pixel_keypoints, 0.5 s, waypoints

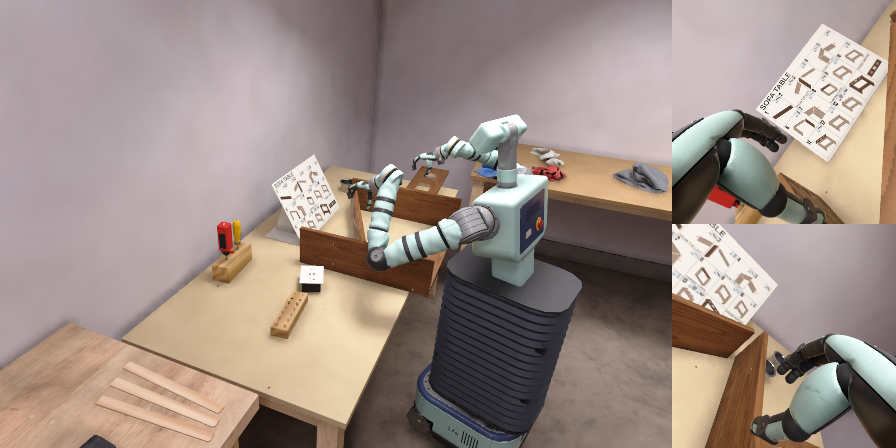R 375 -235 2104, -24 76 60, -72 -55 41, 48, tips 13 9 104, 18 70 105, 3 70 106. L 90 -86 1801, -23 76 60, 72 55 -42, 72, tips 13 3 104, 18 -81 105, 3 -82 105. Base. Camera 1787, 4 -88 -47

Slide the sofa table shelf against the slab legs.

R592386500589427499575413501t501500500i499500500m500500500 L531426500531475500513456500t500500500m500500500 B553386625
